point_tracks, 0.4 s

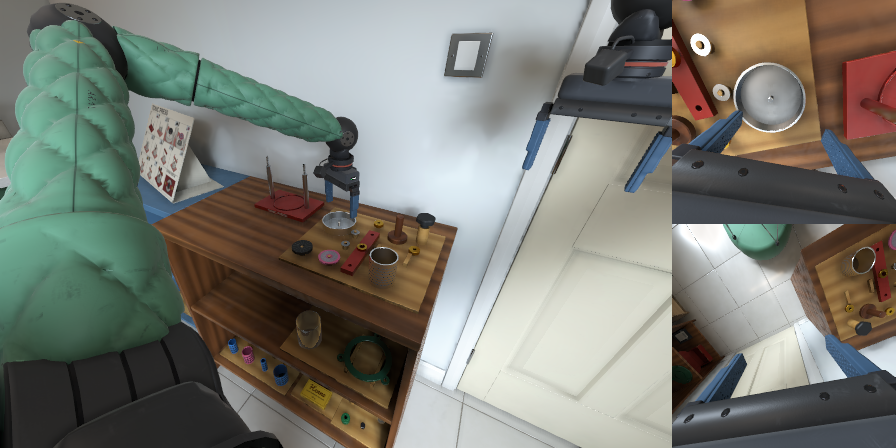R 348 -77 397, 0 84 54, -74 -36 57, 110. L 15 -56 824, 1 84 54, -58 -44 69, 110. Camera 1260, 0 -84 -54
0: (622.7, 75.5, 0.332)
1: (637.8, 181.9, 0.359)
2: (525.2, 159.3, 0.434)
10: (340.0, 166.3, 0.759)
11: (327.7, 196.4, 0.869)
12: (353.5, 213.4, 0.779)

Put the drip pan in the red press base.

0: (623.1, 75.4, 0.332)
1: (638.0, 182.0, 0.359)
2: (525.4, 159.2, 0.433)
10: (339.8, 165.5, 0.753)
11: (328.6, 195.6, 0.864)
12: (352.2, 213.4, 0.771)
